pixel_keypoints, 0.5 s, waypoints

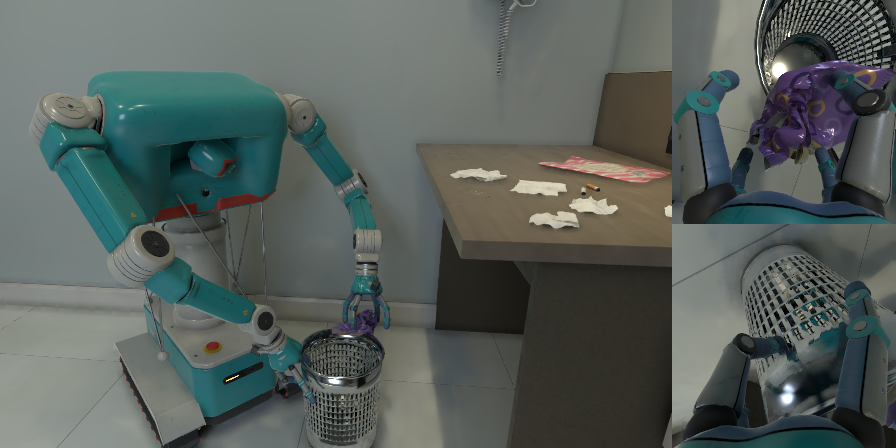R -78 381 1065, 48 77 42, 82 -56 9, 0, tips 0 -8 121, 75 0 122, 0 3 122, -83 0 119. L 79 262 1151, -3 100 -4, -56 -5 -83, 110, tips 0 62 123, 61 0 123, 0 -62 123, -62 0 123. Camera 898, 0 -95 -31

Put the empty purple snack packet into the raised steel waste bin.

R442680500464731500471724500t500522483i501500499m500466465r498500499 L529577500518649506538640494t500493500i491500500m500511500r509500500
